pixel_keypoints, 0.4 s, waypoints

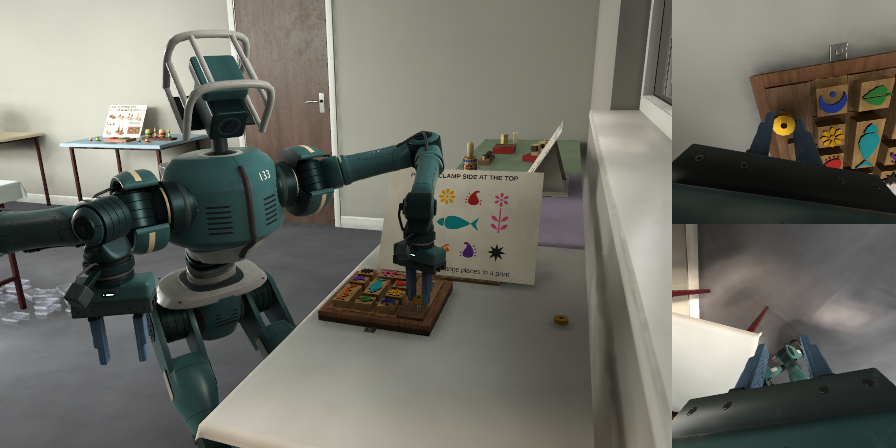R -321 195 836, 4 96 29, -99 7 -10, 46. L 186 163 1239, 4 96 29, -71 -18 68, 27. Base. Camera 580, -4 -96 -29

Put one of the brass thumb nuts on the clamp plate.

L582533501575605498588612503 B500500500
